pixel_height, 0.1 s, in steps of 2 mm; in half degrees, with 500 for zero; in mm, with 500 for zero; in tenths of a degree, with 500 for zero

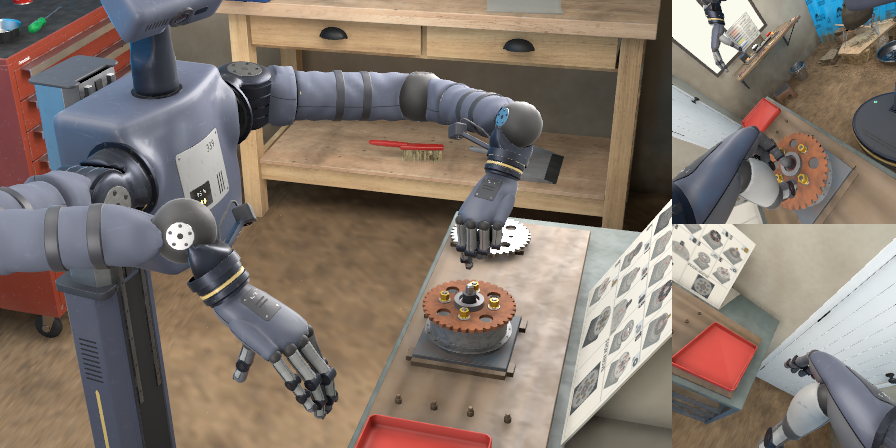R -88 720 933, 0 100 0, 91 0 -42, 96, tips 15 -12 123, 21 106 124, 4 106 125, -13 107 122, -28 104 102. L 193 812 1370, 0 100 -1, 59 0 81, 10, tips 15 -29 124, 15 -64 125, 6 -44 75, -10 -40 66, -21 -39 59. Base. Camera 1826, -2 48 88, 100 4 0

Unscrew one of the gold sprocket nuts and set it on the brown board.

R283384553 L473257506500500500500t500500500i500500500m500500500r500500500l501500501
